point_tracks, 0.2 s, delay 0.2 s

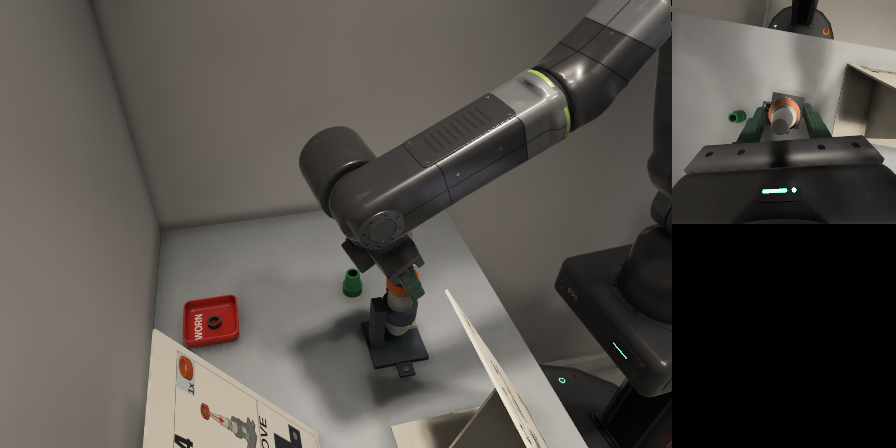R 91 71 694, 38 57 73, 45 57 -68, 54. Camera 652, 0 -76 -65
0: (372.7, 225.7, 0.607)
1: (387.0, 258.1, 0.720)
2: (416.3, 292.7, 0.669)

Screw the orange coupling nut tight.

0: (402.2, 239.9, 0.586)
1: (375.2, 269.6, 0.701)
2: (428.7, 279.6, 0.686)
